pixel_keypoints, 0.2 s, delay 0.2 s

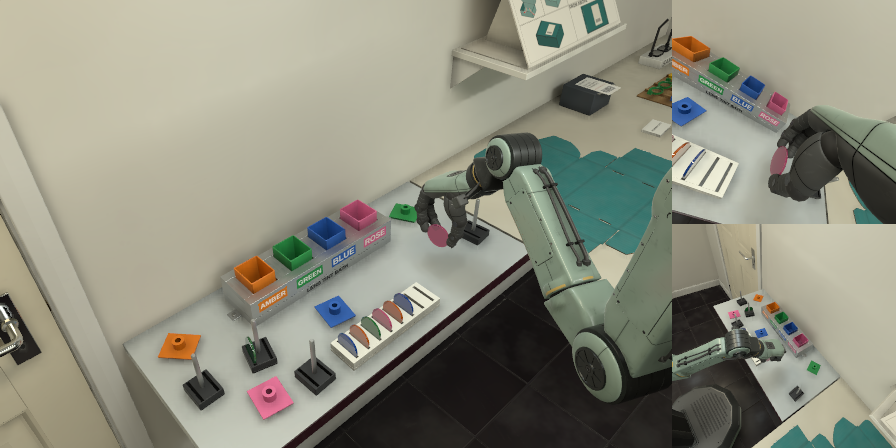R 210 15 1108, 3 78 62, -54 -51 67, 41, tips 19 26 149, 31 90 150, 8 82 149, -14 51 68. Base. Camera 843, -4 -79 -62

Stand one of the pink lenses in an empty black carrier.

R633406570634485572618470561t501509499i499491499r500499500 B500500500
